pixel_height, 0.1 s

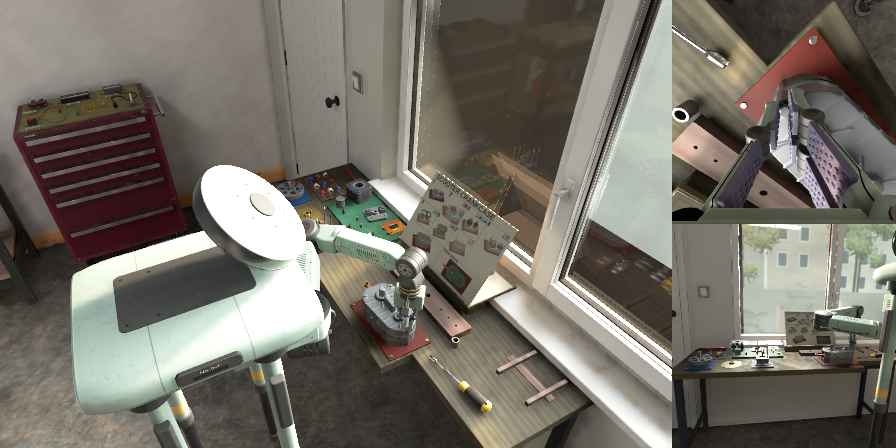R 170 1110 960, 0 100 0, -96 0 29, 7. Base. Camera 1209, -3 60 80, 100 4 0

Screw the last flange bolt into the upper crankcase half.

R406323098500559500501 B500500500
